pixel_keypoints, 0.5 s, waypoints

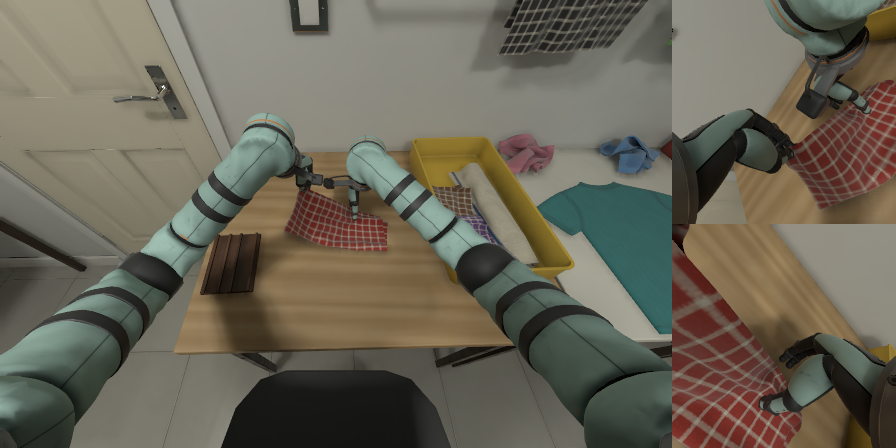R 49 -40 659, 0 81 58, 0 -58 81, 53, tips 12 6 104, 18 72 106, 3 72 105. L -73 -81 567, -2 62 78, -22 76 -61, 0, tips 12 -40 101, 18 -47 105, 4 -46 103. Base. Head 0 46. Camera 550, 0 -59 -81

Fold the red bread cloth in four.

R515420489516493495513473486t500506500i500499500m500499500 Lt505478487i499521489m500508496 B500500500
